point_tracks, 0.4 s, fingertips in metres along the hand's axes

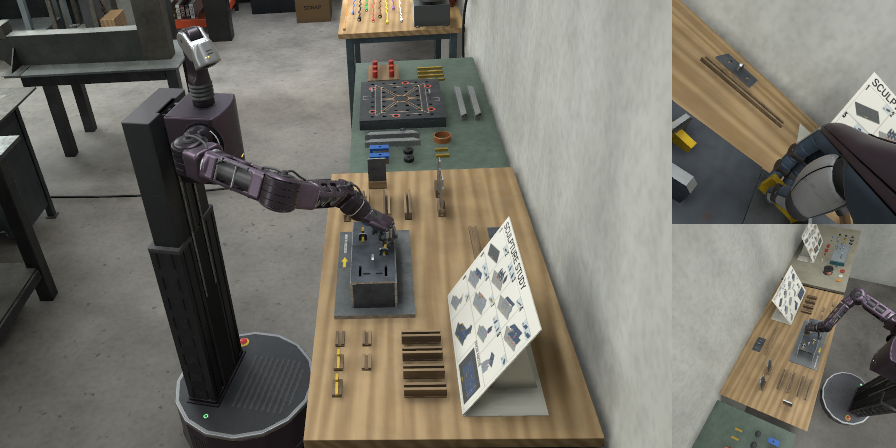R 142 50 1926, 19 84 52, 97 -7 -23, 0, tips 14 34 104, 20 46 105, 5 45 105, -8 33 50, -17 32 45. Base. Camera 1246, -7 -83 -56
0: (378.6, 204.8, 1.864)
1: (381.6, 241.0, 1.928)
2: (388.5, 240.5, 1.924)
3 thumb: (0.014, 0.034, 0.104)
4 index: (0.020, 0.046, 0.105)
5 middle: (0.005, 0.045, 0.105)
6 ring: (-0.008, 0.033, 0.050)
7 little: (-0.017, 0.032, 0.045)
base: (0.000, 0.000, 0.000)

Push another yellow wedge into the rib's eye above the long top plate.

0: (376.4, 207.6, 1.855)
1: (379.6, 243.7, 1.920)
2: (386.6, 242.6, 1.918)
3 thumb: (0.020, 0.074, 0.075)
4 index: (0.015, 0.024, 0.093)
5 middle: (0.004, 0.024, 0.091)
7 little: (-0.016, 0.032, 0.045)
